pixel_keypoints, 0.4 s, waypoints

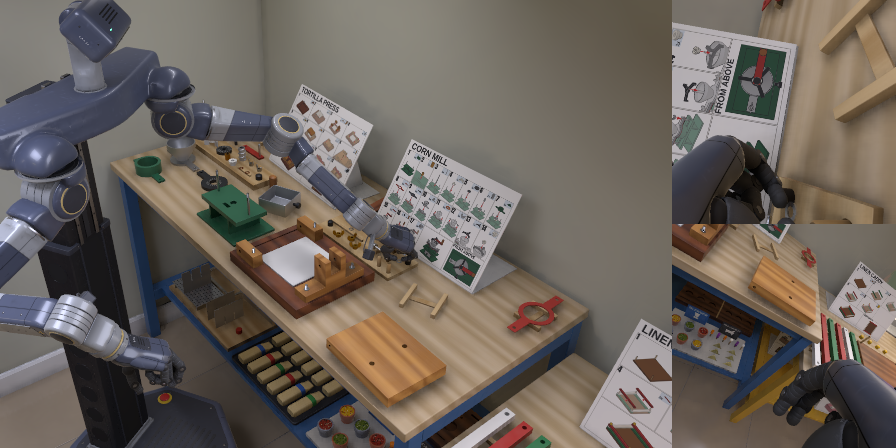R -346 304 1297, -1 84 54, 92 -21 33, 44, tips 15 17 124, 24 77 125, 6 77 126, -10 40 66, -21 39 59. L 181 103 1942, 4 54 84, -100 -3 6, 2, tips 17 -34 106, 19 -58 108, 6 -44 65, -10 -42 58, -21 -41 53. Base. Camera 1172, 1 -84 -54

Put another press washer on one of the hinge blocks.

R310665500t500500500m500499500r500500500l500500500 L547483494540518494545518495t500498499i500502499m500500502r500500501l500500502 B500500500
